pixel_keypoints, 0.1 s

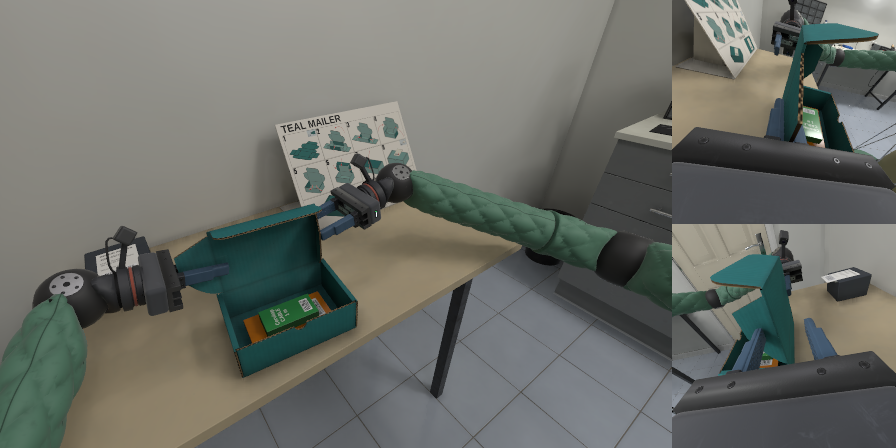R -38 4 660, -82 45 -36, -55 -44 71, 55. L -204 77 588, 84 -15 53, 53 44 -72, 3. Base. Camera 504, -2 -84 -54

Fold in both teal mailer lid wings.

R514468484476522479456494488 L310588500387567506385558499 B500500500
